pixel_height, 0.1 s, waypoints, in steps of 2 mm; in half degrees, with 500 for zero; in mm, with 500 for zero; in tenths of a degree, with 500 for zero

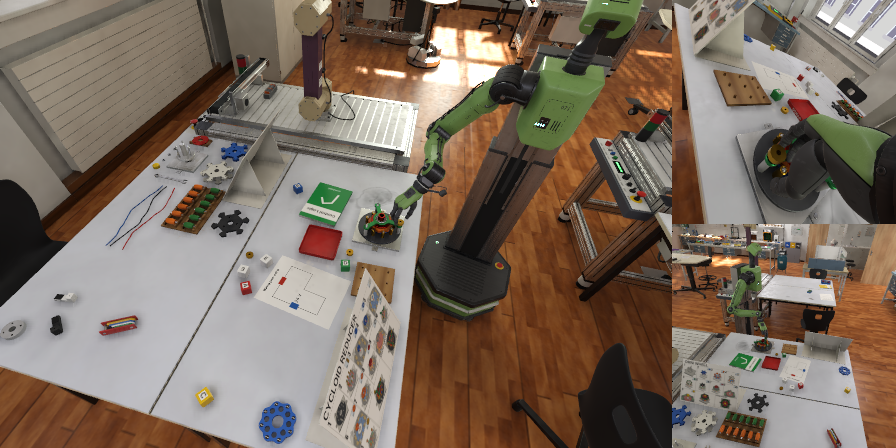R 307 978 931, -1 100 -1, -92 -1 -40, 39, tips 16 25 125, 27 85 127, 6 73 126, -10 40 66. Base. Camera 1789, 2 74 67, 100 -3 0

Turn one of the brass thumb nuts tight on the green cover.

R399216405501507499488t500499500i495482498m499490497r500500500 B500500499
